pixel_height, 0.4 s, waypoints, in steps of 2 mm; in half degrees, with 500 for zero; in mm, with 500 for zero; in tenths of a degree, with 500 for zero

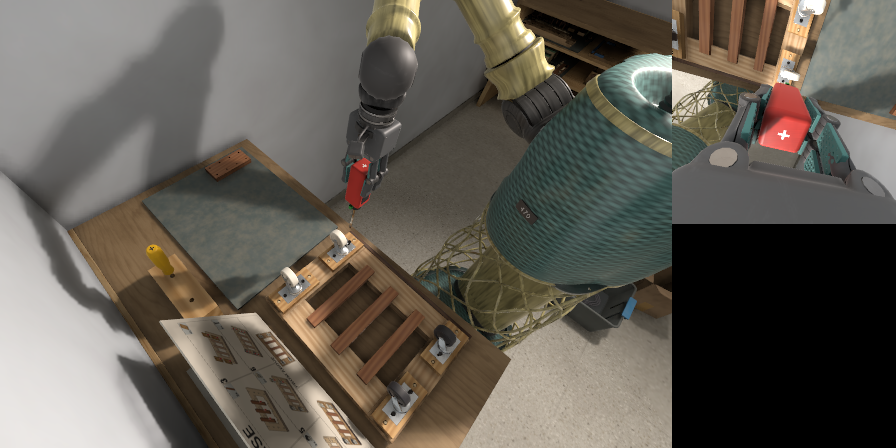R 92 473 455, -2 100 -2, -71 0 71, 42. Base. Camera 1652, 6 81 58, 100 -8 0

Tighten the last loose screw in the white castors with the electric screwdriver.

R359193561500502500459 B500500500
